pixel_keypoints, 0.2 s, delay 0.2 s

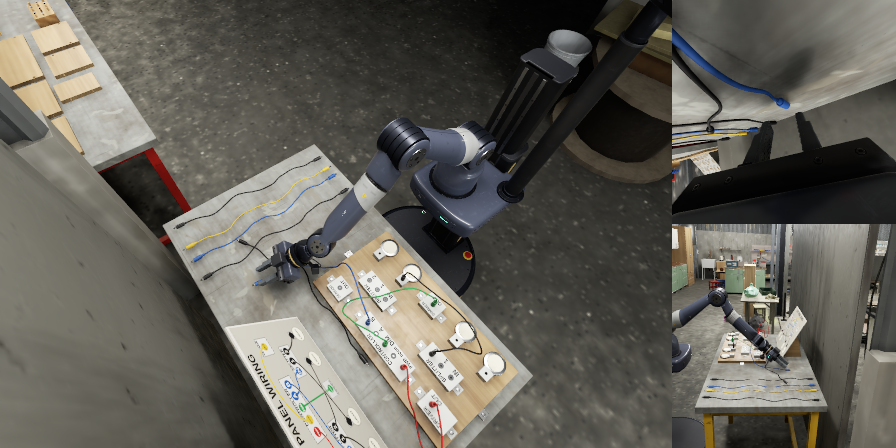R -220 153 1021, -81 46 36, 26 84 -48, 35. Base. Camera 1008, 3 -50 -87

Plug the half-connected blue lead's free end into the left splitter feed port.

R454557511423571509425592513 B500500500
